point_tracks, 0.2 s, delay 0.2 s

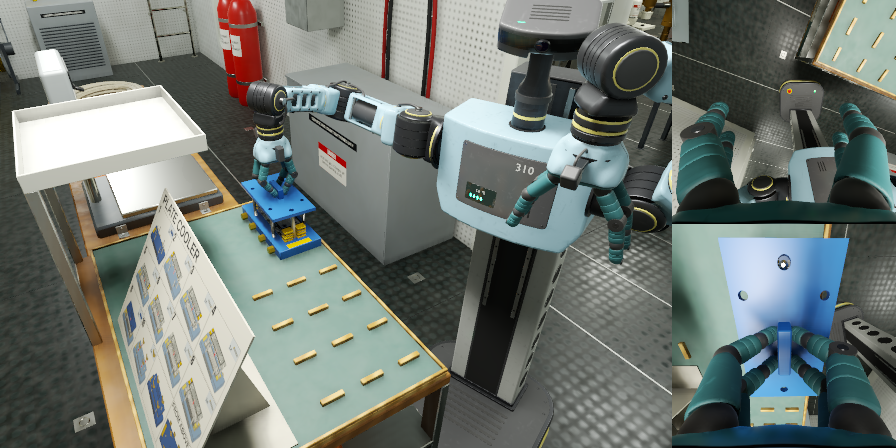R -145 -88 1150, 1 83 56, 86 -29 41, 7, tips 19 -11 131, 19 12 131, -19 12 131, -19 -12 131. L 309 6 637, 2 83 56, -77 -35 53, 112, tips 19 66 131, 19 -66 131, -19 -66 131, -19 66 131. Base. Camera 710, -2 -83 -56
0: (270.5, 140.5, 1.082)
1: (269.8, 188.0, 1.144)
2: (280.2, 185.0, 1.155)
3: (0.019, -0.011, 0.131)
4: (0.019, 0.012, 0.131)
5: (-0.019, 0.012, 0.131)
6: (-0.019, -0.012, 0.131)
10: (592.0, 145.4, 0.569)
11: (518.1, 211.3, 0.672)
12: (620.1, 246.0, 0.602)
13: (0.019, 0.066, 0.131)
14: (0.019, -0.066, 0.131)
15: (-0.019, -0.066, 0.131)
16: (-0.019, 0.066, 0.131)
base: (0.000, 0.000, 0.000)

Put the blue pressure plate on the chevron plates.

0: (269.8, 145.3, 1.087)
1: (271.3, 191.6, 1.152)
2: (278.8, 189.2, 1.160)
3: (0.019, 0.011, 0.119)
4: (0.019, -0.020, 0.110)
5: (-0.019, -0.020, 0.111)
6: (-0.019, 0.018, 0.112)
10: (593.2, 145.6, 0.569)
11: (519.0, 211.4, 0.671)
12: (621.0, 246.3, 0.602)
